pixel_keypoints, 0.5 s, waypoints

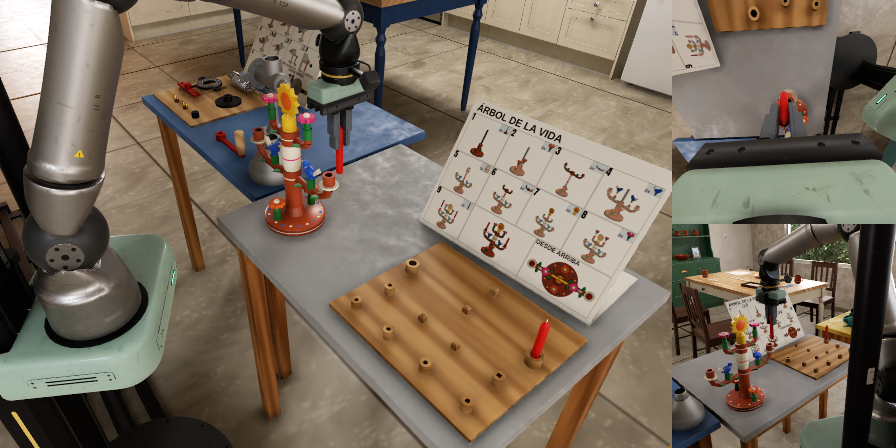R 7 -157 955, 0 80 60, -78 38 -50, 13. Base. Camera 1514, -1 -80 -60

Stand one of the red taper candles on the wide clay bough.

R491283516497370513486377516 B500500500
